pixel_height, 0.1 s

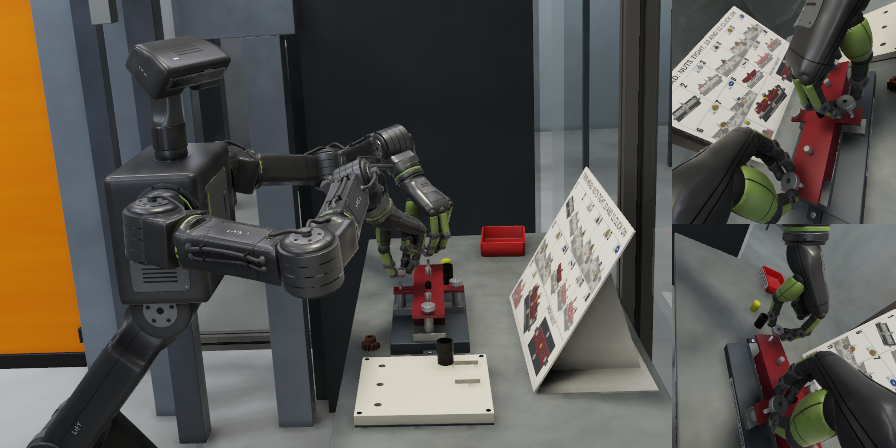R 79 590 1693, 1 100 0, 77 -1 64, 17, tips 16 31 124, 24 64 125, 6 62 125, -10 43 56, -22 42 51. L 141 589 1814, -1 100 1, -65 -1 76, 17, tips 15 -31 124, 24 -63 126, 6 -62 125, -10 -42 56, -22 -42 51. Base. Camera 703, -2 28 96, 100 7 0

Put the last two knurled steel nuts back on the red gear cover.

R399267113500499500485t502514496i498492497m500494498r500499500l501500500 L426245114500500500485t501486496i499507498m500507498r500500500l500500500 B500500500
